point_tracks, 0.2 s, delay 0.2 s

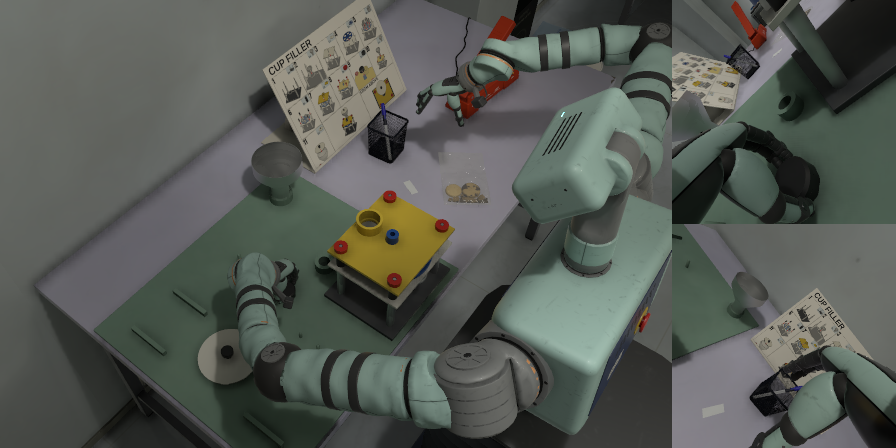R 234 -242 1470, 2 63 77, -88 -36 31, 81, tips 13 -10 103, 18 89 104, 3 90 105. L -112 144 1450, 0 63 78, -40 71 -58, 42, tips 13 -11 105, 20 -66 105, 5 -66 105. Base. Camera 1993, -1 -63 -78
0: (445.1, 71.5, 1.377)
1: (460.2, 121.9, 1.454)
2: (418.5, 108.2, 1.486)
3: (0.013, -0.010, 0.103)
4: (0.018, 0.089, 0.104)
5: (0.003, 0.090, 0.105)
10: (280.8, 256.2, 1.357)
11: (278.2, 299.2, 1.432)
12: (290.5, 277.5, 1.468)
13: (0.013, -0.011, 0.105)
14: (0.020, -0.066, 0.105)
15: (0.005, -0.066, 0.105)
base: (0.000, 0.000, 0.000)

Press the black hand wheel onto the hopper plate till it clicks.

0: (445.1, 71.5, 1.377)
1: (460.1, 121.9, 1.454)
2: (418.4, 108.2, 1.486)
10: (280.7, 256.2, 1.357)
11: (279.9, 295.8, 1.437)
12: (288.7, 280.6, 1.462)
13: (0.015, -0.043, 0.096)
14: (0.019, -0.051, 0.103)
15: (0.005, -0.051, 0.101)
